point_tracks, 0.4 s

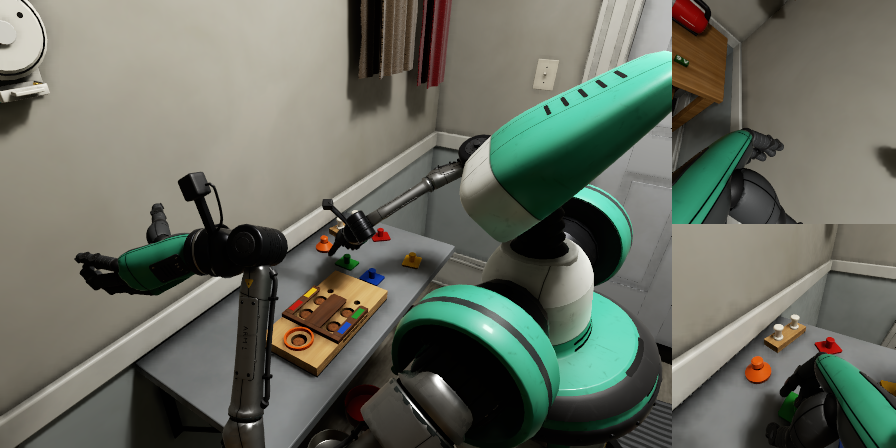R -2 69 1275, -49 62 62, 42 -46 78, 20, tips 15 22 125, 15 71 126, 7 43 74, -10 40 66, -21 39 59. L -299 16 612, -66 -34 68, 69 -62 37, 96, tips 15 12 123, 21 -106 124, 4 -106 125, -13 -107 122, -28 -104 102. Base. Camera 771, -1 -87 -50
0: (355.5, 221.4, 1.201)
1: (331.3, 250.2, 1.260)
2: (337.1, 243.4, 1.291)
3: (0.015, 0.022, 0.125)
4: (0.015, 0.071, 0.126)
5: (0.007, 0.043, 0.074)
6: (-0.010, 0.040, 0.066)
7: (-0.021, 0.039, 0.059)
10: (154.2, 269.1, 0.531)
11: (156.9, 209.1, 0.633)
12: (84.6, 261.2, 0.591)
13: (0.015, 0.012, 0.123)
14: (0.021, -0.106, 0.124)
15: (0.004, -0.106, 0.125)
16: (-0.013, -0.107, 0.122)
17: (-0.028, -0.104, 0.102)
base: (0.000, 0.000, 0.000)

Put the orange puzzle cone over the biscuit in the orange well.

0: (350.9, 209.6, 1.282)
1: (327.7, 236.8, 1.340)
2: (333.1, 230.7, 1.371)
3: (0.015, 0.023, 0.125)
5: (0.006, 0.043, 0.074)
7: (-0.022, 0.039, 0.059)
10: (154.2, 269.2, 0.531)
11: (156.8, 209.1, 0.633)
12: (84.5, 261.3, 0.591)
